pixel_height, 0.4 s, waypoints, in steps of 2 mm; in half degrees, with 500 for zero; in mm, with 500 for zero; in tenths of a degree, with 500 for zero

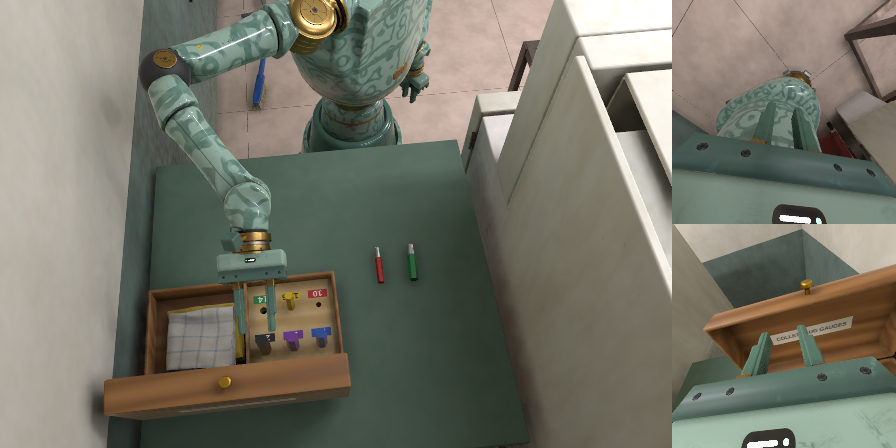R -152 970 364, 8 36 -93, -100 2 -8, 37. L 207 1571 1384, 0 100 1, 67 1 -74, 24. Base. Camera 2086, -2 87 50, 100 2 0

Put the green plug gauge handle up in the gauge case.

R311300538554500504500 L408095258 B500500500
